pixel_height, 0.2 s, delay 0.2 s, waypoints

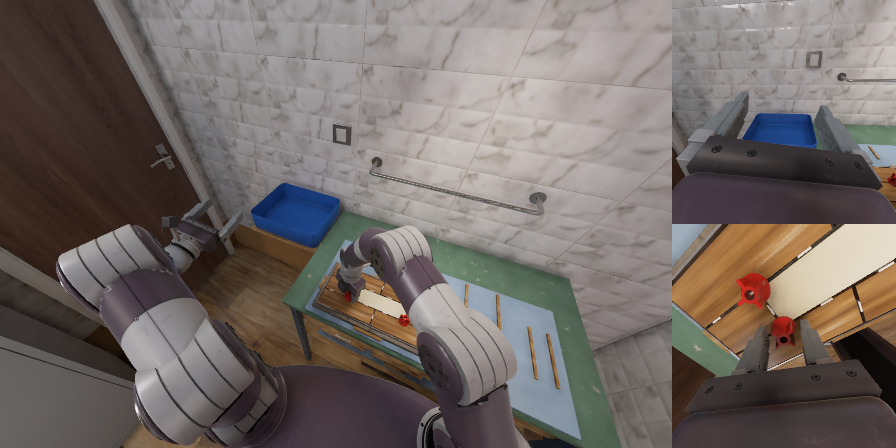R 50 753 405, 0 100 0, 67 0 -75, 45. L -326 424 491, 34 -7 94, 92 21 -32, 94. Base. Camera 824, 0 70 72, 100 0 0

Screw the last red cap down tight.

R348293072500500500455 L222209400500500500500 B500500500
